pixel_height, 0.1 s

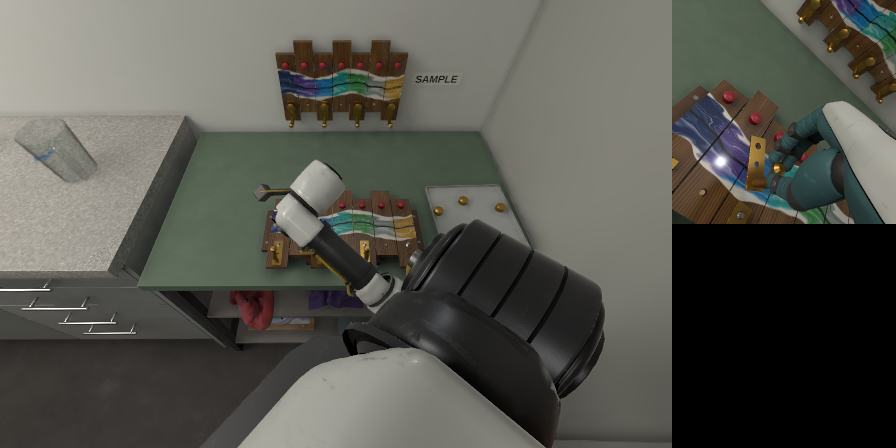R -54 558 443, 0 100 0, -9 0 100, 8, tips 15 34 124, 24 56 125, 6 56 126, -10 43 56, -22 42 51. Base. Head -48 54. Camera 685, 0 81 59, 100 0 0

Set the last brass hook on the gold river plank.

R313210127500500500492t501510497i499495498m500494497r500500500l500500500 B487504435
